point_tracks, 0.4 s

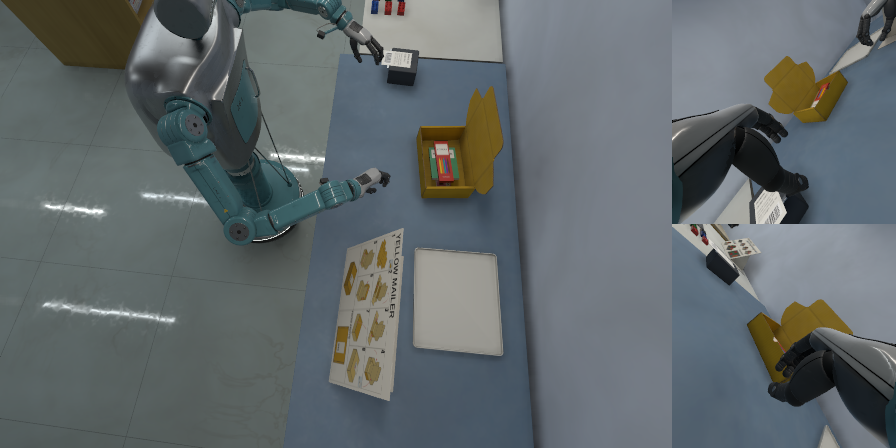R 138 -125 1144, 43 20 88, 71 -68 -19, 20, tips 15 30 124, 21 64 125, 4 65 126. L 119 -597 1258, 37 52 77, -75 -32 58, 66, tips 15 -6 124, 21 -87 125, 4 -87 125. Base. Camera 1920, -3 -35 -93
0: (363.9, 173.4, 1.038)
1: (372.3, 189.4, 1.148)
2: (381.1, 180.9, 1.140)
3: (0.015, 0.030, 0.124)
4: (0.021, 0.064, 0.125)
5: (0.004, 0.065, 0.126)
10: (356.9, 27.6, 1.166)
11: (358.3, 58.5, 1.283)
12: (377.2, 59.5, 1.233)
13: (0.015, -0.006, 0.124)
14: (0.021, -0.087, 0.125)
15: (0.004, -0.087, 0.125)
base: (0.000, 0.000, 0.000)

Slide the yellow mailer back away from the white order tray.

0: (396.7, 155.1, 1.042)
1: (399.1, 170.8, 1.156)
2: (410.9, 165.3, 1.144)
3: (0.015, 0.028, 0.124)
4: (0.021, 0.065, 0.125)
5: (0.004, 0.065, 0.125)
10: (356.8, 27.5, 1.166)
11: (358.3, 58.5, 1.283)
12: (377.3, 59.5, 1.233)
13: (0.014, -0.006, 0.124)
